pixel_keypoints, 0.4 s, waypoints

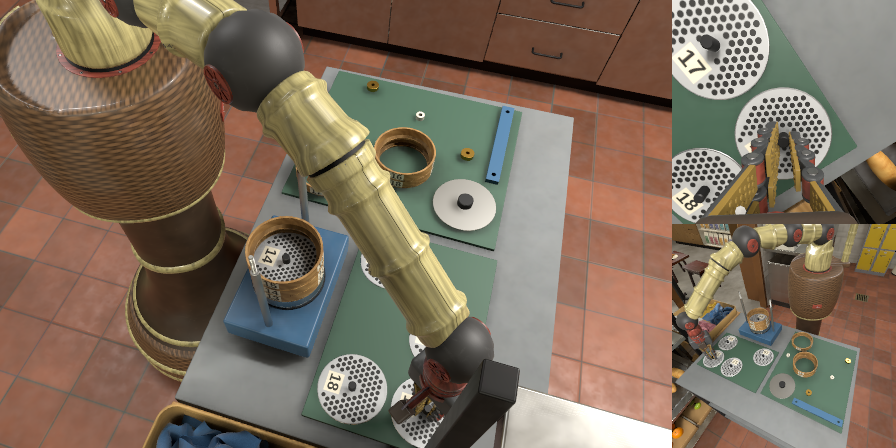R 153 303 901, 1 54 84, 63 65 -43, 11. Base. Camera 959, 0 -54 -84

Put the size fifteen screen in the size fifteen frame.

R558618447547659450556673455 B500500500
